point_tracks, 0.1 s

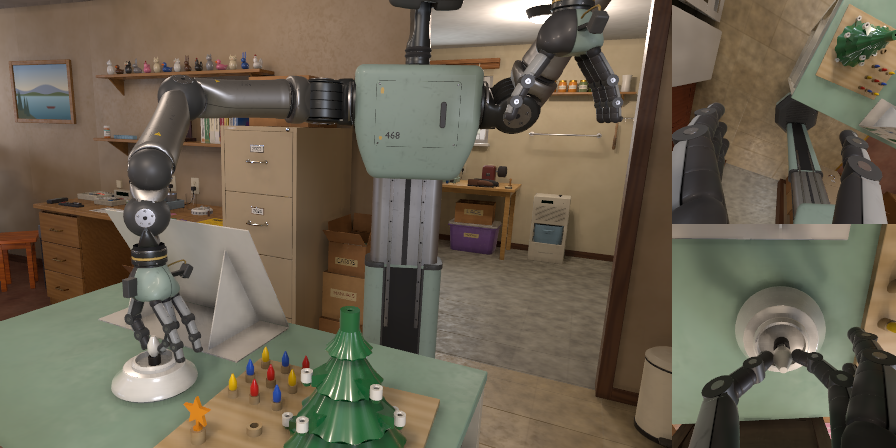R -330 215 860, 0 99 15, 92 6 -39, 19, tips 0 -21 145, 23 78 145, 0 16 147, -23 78 145. L 353 -177 744, -2 98 20, -100 -4 9, 126, tips 0 76 145, 23 -74 147, 0 -74 147, -23 -74 147. Base. Camera 471, 2 -98 -20
0: (150.0, 277.4, 0.841)
1: (145.5, 339.7, 0.867)
2: (162.0, 343.1, 0.852)
3: (0.000, -0.021, 0.145)
4: (0.023, 0.078, 0.145)
5: (0.000, 0.016, 0.147)
6: (-0.023, 0.078, 0.145)
10: (568.7, 29.6, 0.719)
11: (511.5, 109.5, 0.750)
12: (607.7, 111.5, 0.737)
13: (0.000, 0.076, 0.145)
14: (0.023, -0.074, 0.147)
15: (0.000, -0.074, 0.147)
16: (-0.023, -0.074, 0.147)
base: (0.000, 0.000, 0.000)

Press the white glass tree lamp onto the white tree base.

0: (149.7, 278.0, 0.841)
1: (145.2, 340.2, 0.867)
2: (161.8, 343.7, 0.852)
3: (0.000, -0.021, 0.144)
5: (0.000, 0.017, 0.146)
10: (568.6, 29.7, 0.719)
11: (511.3, 109.7, 0.750)
12: (607.6, 111.7, 0.737)
